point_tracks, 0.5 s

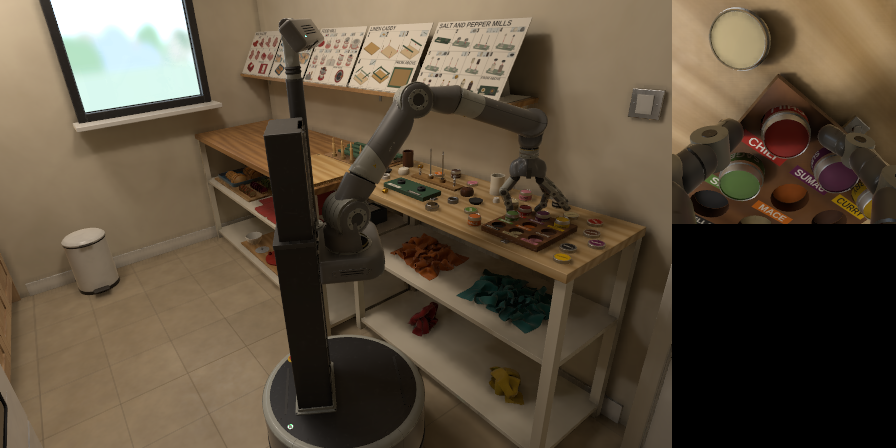R 642 -61 1509, 10 91 41, 94 4 -32, 65, tips 0 -47 176, 30 124 158, 0 40 178, -30 124 158. Base. Camera 675, -8 -90 -42
0: (526.5, 171.4, 1.460)
1: (510.4, 204.7, 1.523)
2: (537.4, 205.4, 1.496)
3: (0.000, -0.047, 0.176)
4: (0.030, 0.124, 0.158)
5: (0.000, 0.040, 0.178)
6: (-0.030, 0.124, 0.158)
base: (0.000, 0.000, 0.000)

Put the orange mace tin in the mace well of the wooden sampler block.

0: (522.3, 163.5, 1.444)
1: (507.2, 196.6, 1.513)
2: (532.7, 198.6, 1.476)
3: (0.000, -0.043, 0.176)
4: (0.030, 0.125, 0.157)
5: (0.000, 0.040, 0.179)
6: (-0.030, 0.125, 0.157)
